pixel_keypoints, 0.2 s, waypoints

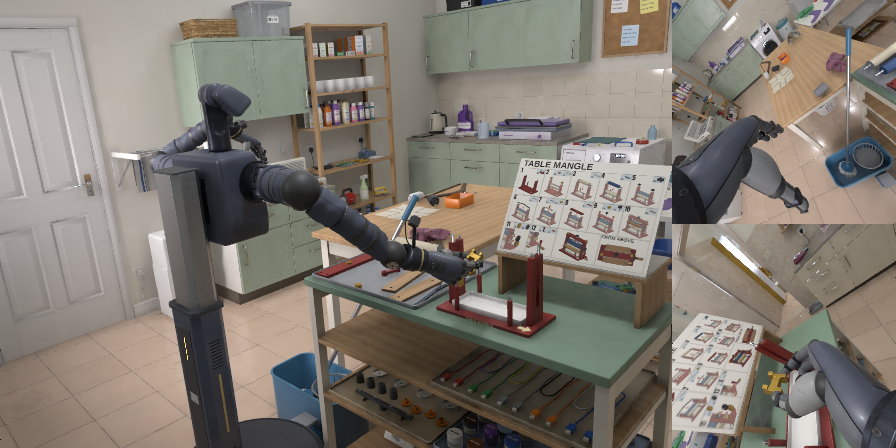R 360 93 1450, 75 -7 65, 62 39 -67, 13, tips 14 28 124, 15 67 125, 6 45 63, -10 43 56, -22 42 51. L -333 -245 2205, 8 96 27, -71 24 -66, 96, tips 15 12 123, 21 -106 124, 4 -106 125, -13 -107 122, -28 -104 102. Base. Camera 701, -8 -96 -26

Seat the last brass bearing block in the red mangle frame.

R620551480640542485647545491t502520494i504477492m500500500r500500500l500500500 L414364500 B500500500
